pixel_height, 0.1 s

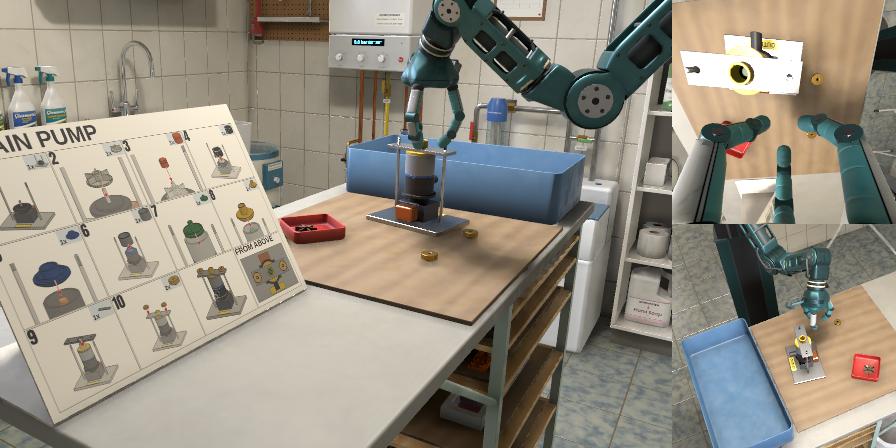R 167 182 1149, 0 100 0, 39 0 -92, 39, tips 0 -28 153, 24 14 153, -24 14 153. Base. Camera 371, 1 29 96, 100 -2 0

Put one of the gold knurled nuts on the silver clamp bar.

R427161156499502500499i499500500m501499500 B500500500
